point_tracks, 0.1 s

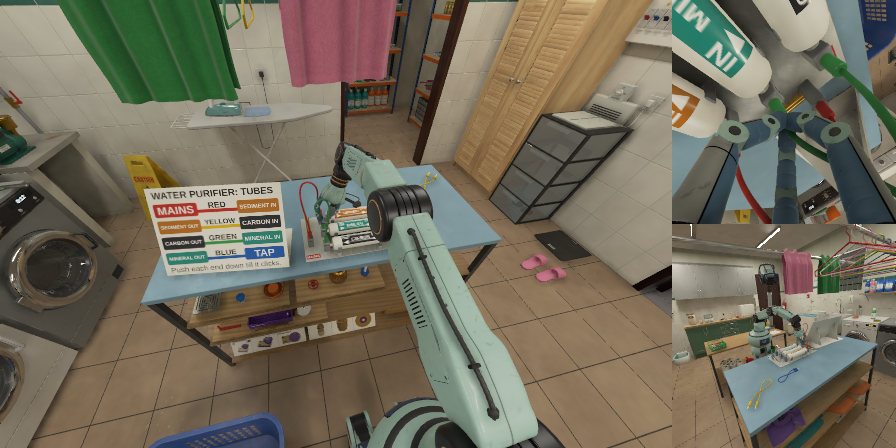R -43 -17 840, -33 80 50, -76 8 -64, 1, tips 0 -4 147, 4 6 146, -11 10 147. Base. Head -12 46. Camera 687, 0 -70 -72
0: (334.2, 190.6, 0.780)
1: (325.8, 218.3, 0.847)
2: (321.3, 218.7, 0.833)
3: (0.000, -0.004, 0.147)
4: (0.004, 0.006, 0.146)
5: (-0.011, 0.010, 0.147)
base: (0.000, 0.000, 0.000)
head: (-0.201, 0.800)

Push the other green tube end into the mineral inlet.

0: (332.9, 194.3, 0.791)
1: (326.0, 221.5, 0.860)
2: (319.2, 222.2, 0.839)
3: (0.000, 0.012, 0.138)
4: (-0.014, -0.008, 0.133)
5: (0.011, -0.006, 0.134)
